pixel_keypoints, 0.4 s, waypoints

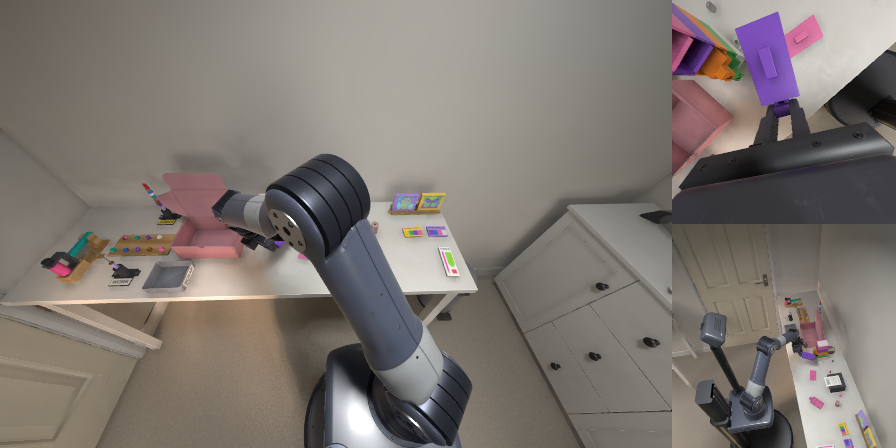R -212 70 713, 11 47 87, 89 35 -30, 19. Base. Head 0 49. Camera 751, 0 -66 -75

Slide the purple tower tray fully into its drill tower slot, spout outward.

R410510538421533528427533544 B500500500 E501500
